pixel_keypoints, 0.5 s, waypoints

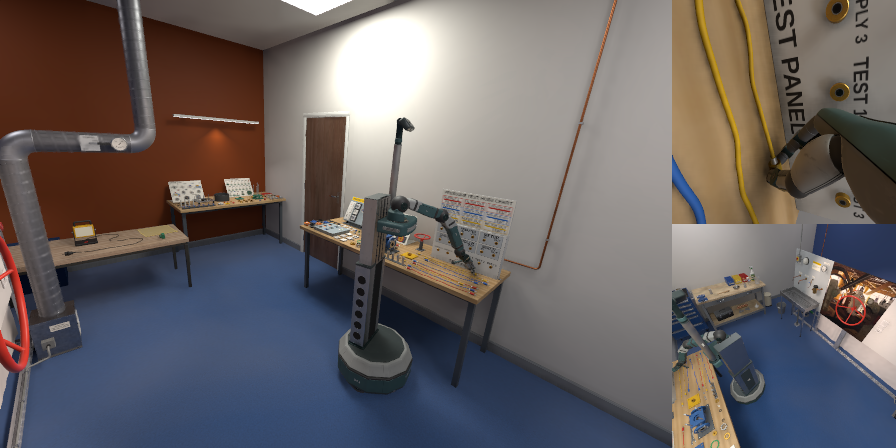R 1060 377 2155, 43 90 -9, 57 -19 80, 2, tips 15 34 124, 16 59 125, 6 44 68. Base. Camera 1711, 5 -96 -28

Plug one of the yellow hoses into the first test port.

R628548497635570499636570495t501516495i503486494m500500496
